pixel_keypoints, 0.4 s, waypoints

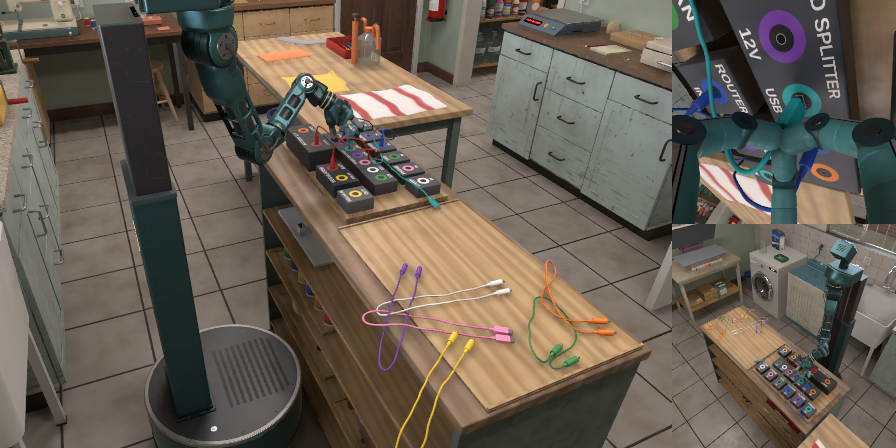R 47 -285 1802, 36 57 73, -88 -4 47, 0, tips 0 -10 137, 5 3 135, -9 5 137. Base. Camera 1717, 1 -84 -54

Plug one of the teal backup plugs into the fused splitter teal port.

R500336502517376500507376503t500519483i479488477m524486474 B500500500
